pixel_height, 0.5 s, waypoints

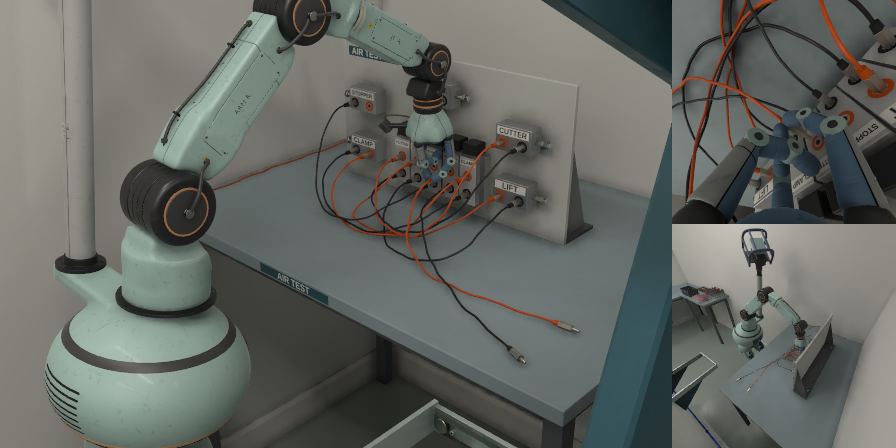R 173 669 1629, 5 100 5, 67 -7 74, 14, tips 0 27 99, 9 2 142, -8 0 143. Base. Camera 778, -2 43 90, 100 4 0

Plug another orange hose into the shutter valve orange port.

R432175108500501500486i487498493m513500493 B500500500
